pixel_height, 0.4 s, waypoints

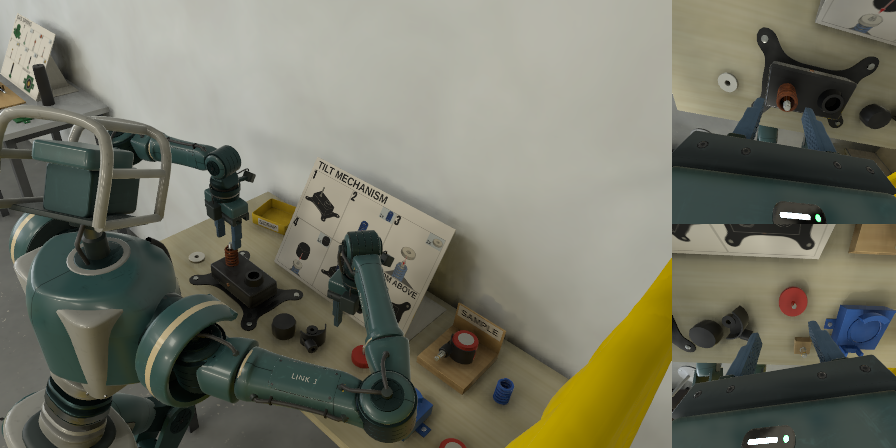R 76 821 782, 0 100 0, 87 0 -49, 66. L -223 799 1040, -1 100 0, 71 1 -71, 54. Base. Camera 926, 3 58 81, 100 -5 0

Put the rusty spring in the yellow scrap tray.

R399345105500553499500 L230252081500500499457 B500500500
